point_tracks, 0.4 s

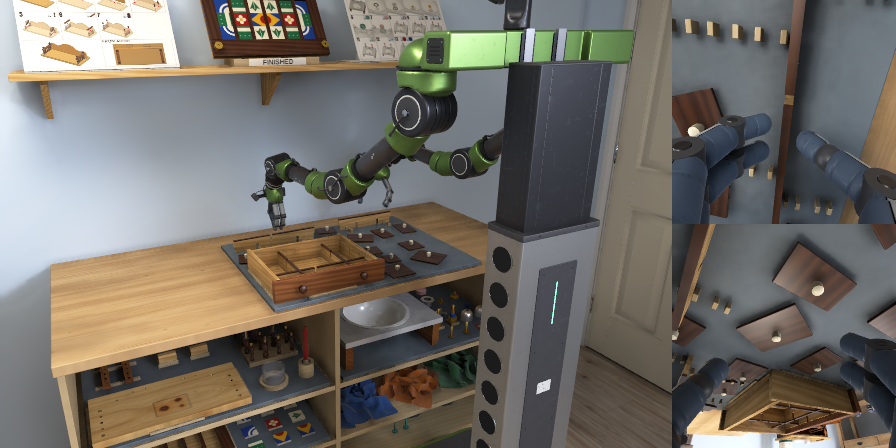R 141 -87 2061, -19 97 -15, 91 12 -39, 83, tips 0 -51 146, 12 49 147, -12 50 146. L -215 3 1959, 5 97 25, -46 -20 87, 19, tips 0 18 146, 12 -18 146, -12 -18 146. Base. Camera 723, -1 -95 -32
0: (377.9, 169.9, 2.080)
1: (359.5, 198.7, 2.082)
2: (385.1, 201.5, 2.041)
3: (0.000, -0.051, 0.146)
4: (0.012, 0.049, 0.147)
5: (-0.012, 0.050, 0.146)
10: (272.6, 191.1, 1.929)
11: (273.4, 222.7, 1.975)
12: (277.3, 224.9, 1.942)
13: (0.000, 0.018, 0.146)
14: (0.012, -0.018, 0.146)
15: (-0.012, -0.018, 0.146)
base: (0.000, 0.000, 0.000)

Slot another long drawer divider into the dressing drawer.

0: (377.9, 170.0, 2.080)
1: (359.4, 198.8, 2.082)
2: (385.2, 201.5, 2.041)
4: (0.012, 0.050, 0.147)
5: (-0.012, 0.050, 0.147)
10: (272.8, 200.1, 1.939)
11: (274.1, 231.8, 1.978)
12: (276.3, 233.1, 1.959)
13: (0.000, 0.010, 0.146)
14: (0.012, -0.009, 0.147)
15: (-0.012, -0.009, 0.147)
